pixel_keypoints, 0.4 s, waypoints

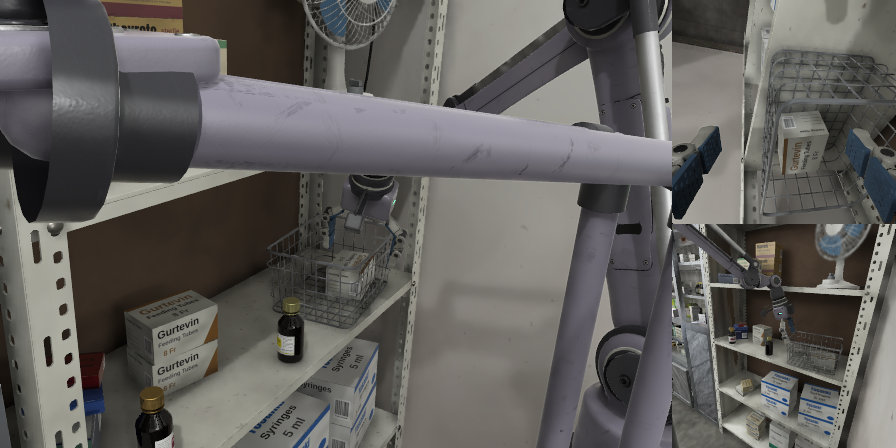R 39 48 964, -10 77 63, -94 -28 20, 98. Camera 500, 4 -94 -33

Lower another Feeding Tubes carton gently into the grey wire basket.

R527467481541597427476548460
